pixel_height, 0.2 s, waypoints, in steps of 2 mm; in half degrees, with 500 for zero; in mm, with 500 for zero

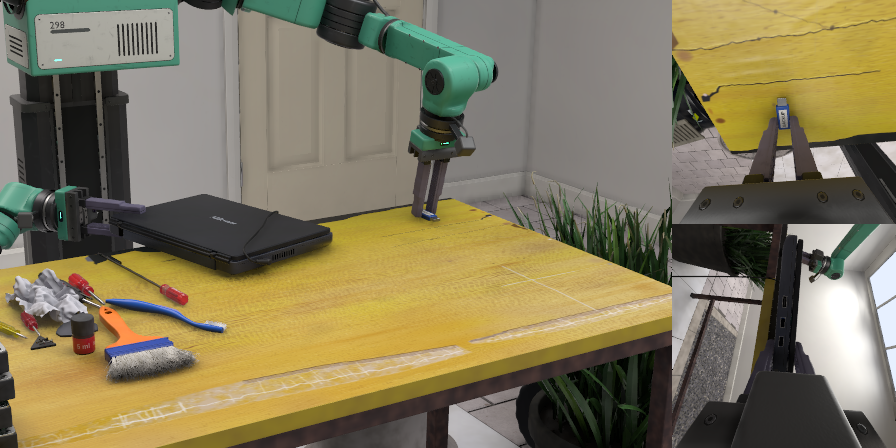R -310 496 1625, 94 -1 -35, -1 -100 1, 27. L 149 494 1702, -12 97 21, -87 0 -49, 17. Camera 1230, 0 29 96, 100 -1 0

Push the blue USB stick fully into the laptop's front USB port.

R140215371501504501474 L423195378500500500483
